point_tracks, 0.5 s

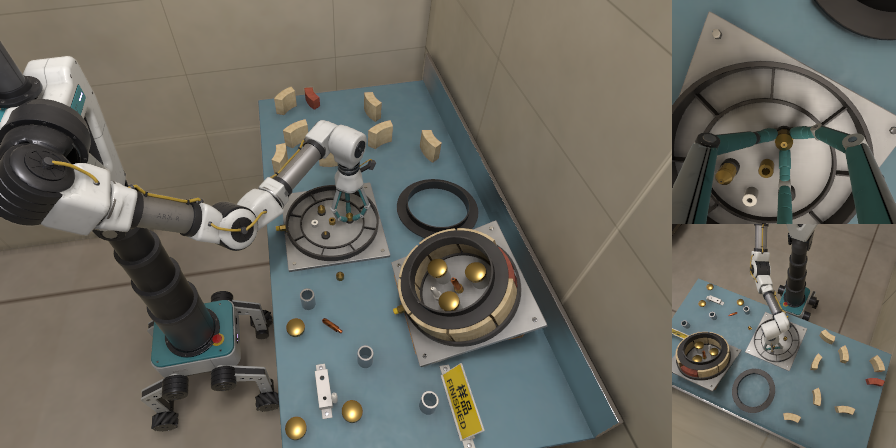R 41 -25 1363, 3 62 79, 11 78 -62, 18, tips 0 -16 199, 14 7 200, -13 9 199. Base. Camera 1086, -4 -62 -78
0: (348.0, 188.4, 1.269)
1: (347.6, 210.1, 1.375)
2: (349.1, 219.7, 1.351)
3: (0.000, -0.016, 0.199)
4: (0.014, 0.007, 0.200)
5: (-0.013, 0.009, 0.199)
base: (0.000, 0.000, 0.000)

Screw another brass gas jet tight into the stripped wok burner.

0: (347.8, 188.4, 1.269)
1: (345.5, 209.7, 1.377)
2: (351.1, 220.6, 1.349)
3: (0.000, -0.021, 0.199)
4: (0.019, 0.010, 0.199)
5: (-0.018, 0.011, 0.199)
